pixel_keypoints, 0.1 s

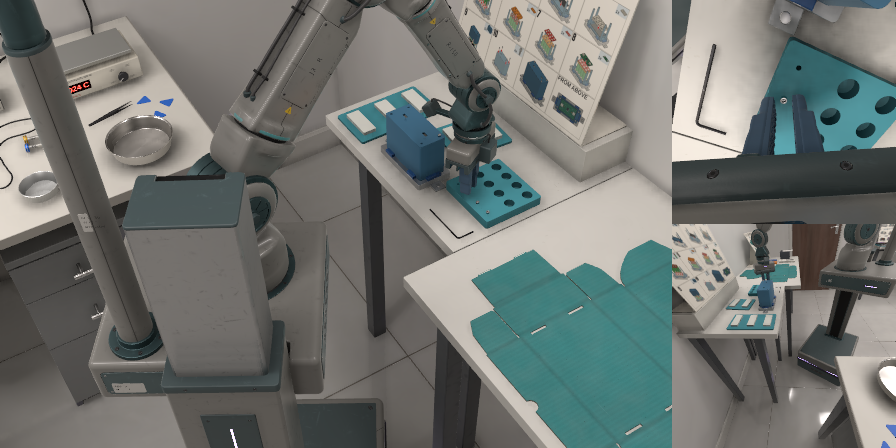R 251 -77 1555, 7 71 70, 54 -62 57, 14. Base. Camera 1899, -6 -71 -70

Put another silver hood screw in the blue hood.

R633367502626448501634433501 B500500500
